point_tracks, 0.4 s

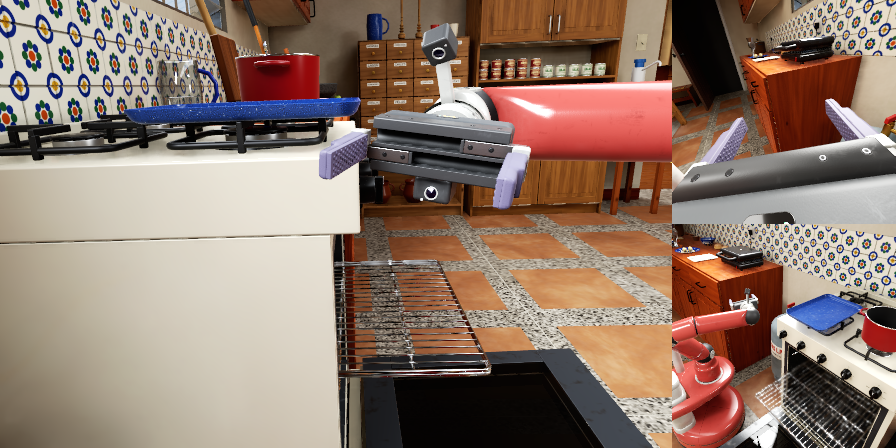R 52 -34 320, -40 34 -85, -92 -19 35, 110. Camera 968, -4 -96 -28
0: (445.6, 140.8, 0.423)
1: (511.2, 189.0, 0.297)
2: (325.2, 160.0, 0.343)

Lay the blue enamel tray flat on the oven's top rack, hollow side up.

0: (441.5, 80.2, 0.428)
1: (422.5, 151.7, 0.329)
2: (309.1, 126.0, 0.397)
